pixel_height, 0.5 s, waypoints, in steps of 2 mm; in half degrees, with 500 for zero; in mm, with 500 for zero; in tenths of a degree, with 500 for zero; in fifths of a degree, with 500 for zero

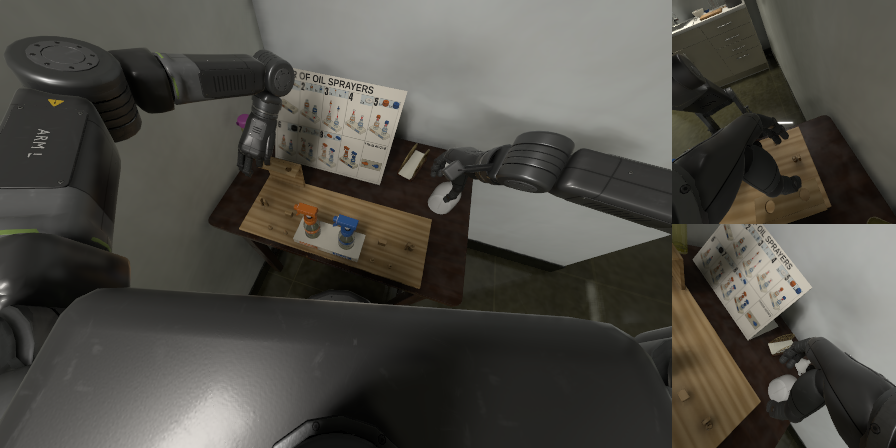R 259 450 325, 0 100 0, -11 0 99, 60, tips 15 9 124, 23 84 125, 6 84 125, -10 40 66, -22 39 59. L -230 477 432, -29 94 19, 26 -12 96, 59, tips 15 -10 125, 24 -84 125, 6 -84 125, -10 -40 66, -21 -39 59. Base. Head 4 64. Camera 1426, 0 90 44, 100 0 0

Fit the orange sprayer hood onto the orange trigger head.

R441184488500500500501t500500500i500500500m500500500r500500500l500500500 L252158475500500500501t500500500i500500500m500500500r500500500l500500500
